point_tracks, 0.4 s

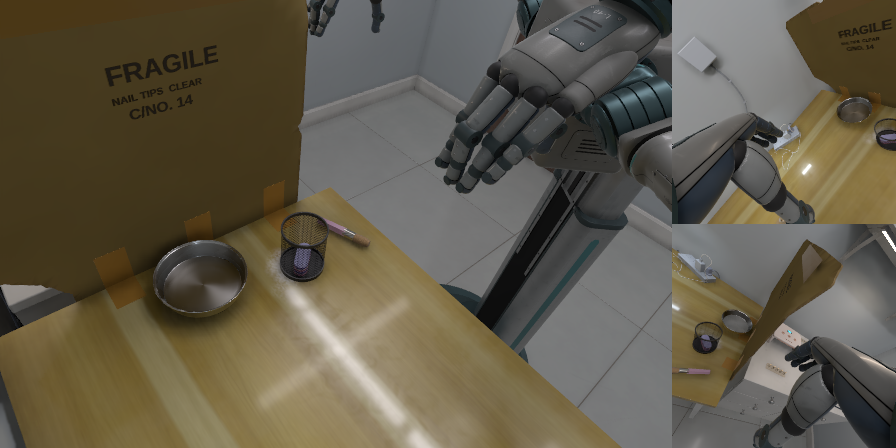R 20 -341 770, -11 70 71, -90 23 -37, 93, tips 15 -10 122, 21 103 119, 4 105 123, -13 105 119, -28 101 98. L 148 -66 402, -11 70 71, 90 -23 37, 93, tips 15 10 122, 21 -103 119, 4 -105 123, -13 -106 119, -28 -102 98. Camera 641, 11 -70 -71
0: (356.2, -52.0, 0.685)
1: (374.5, 24.4, 0.791)
2: (316.4, 28.8, 0.750)
3: (0.015, -0.010, 0.122)
4: (0.021, 0.103, 0.119)
5: (0.004, 0.105, 0.123)
6: (-0.013, 0.105, 0.119)
7: (-0.028, 0.101, 0.098)
10: (560.3, 14.4, 0.317)
11: (543.6, 140.7, 0.423)
12: (447.7, 161.9, 0.381)
13: (0.015, 0.010, 0.122)
14: (0.021, -0.103, 0.119)
15: (0.004, -0.105, 0.123)
16: (-0.013, -0.106, 0.119)
17: (-0.028, -0.102, 0.098)

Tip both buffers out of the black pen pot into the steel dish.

10: (541.8, 18.6, 0.316)
11: (531.2, 140.3, 0.424)
12: (431.8, 163.0, 0.386)
